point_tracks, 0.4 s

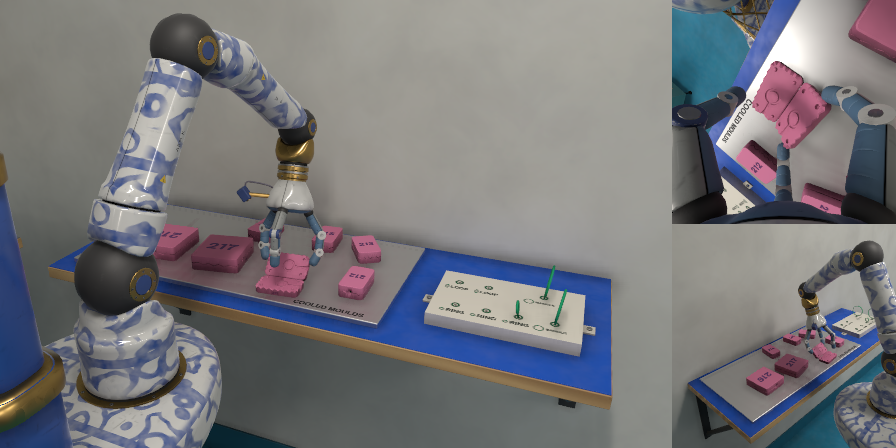R -98 64 1186, -10 99 6, 25 -4 97, 95, tips 0 -55 147, 48 27 146, -49 27 147. Base. Camera 584, 0 -92 -40
0: (289.8, 194.2, 1.178)
1: (273.8, 258.9, 1.131)
2: (293.4, 253.5, 1.242)
3: (0.000, -0.055, 0.147)
4: (0.048, 0.027, 0.146)
5: (-0.049, 0.027, 0.147)
base: (0.000, 0.000, 0.000)

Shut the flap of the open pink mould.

0: (285.0, 190.9, 1.151)
1: (269.9, 256.8, 1.110)
2: (287.8, 252.1, 1.207)
3: (0.000, -0.055, 0.146)
4: (0.044, 0.025, 0.146)
5: (-0.045, 0.026, 0.147)
